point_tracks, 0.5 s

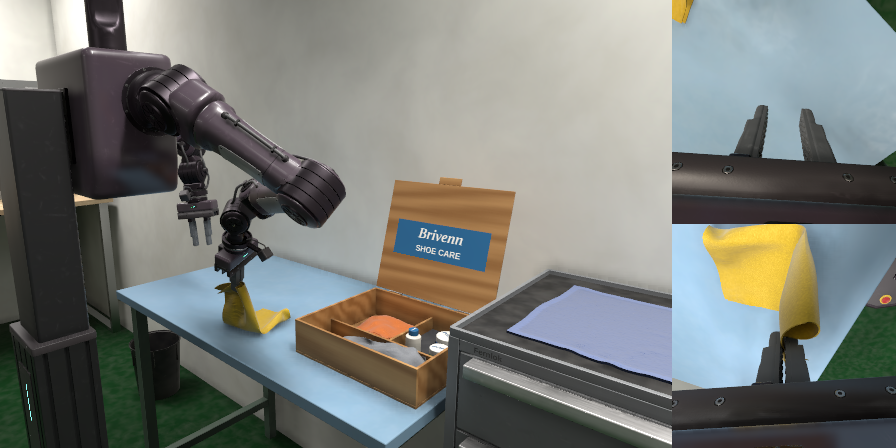R -248 152 1195, -12 82 56, -47 45 -76, 3. L -401 52 1433, 11 99 12, -98 9 17, 31. Base. Camera 523, 0 -98 -21
0: (236.1, 245.9, 1.128)
1: (238.8, 281.5, 1.204)
2: (233.0, 286.4, 1.187)
10: (195.8, 200.6, 1.419)
11: (193.5, 241.0, 1.437)
12: (209.4, 239.7, 1.428)
base: (0.000, 0.000, 0.000)

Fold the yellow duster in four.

0: (264.3, 243.7, 1.189)
1: (254.3, 282.9, 1.239)
2: (249.3, 285.0, 1.222)
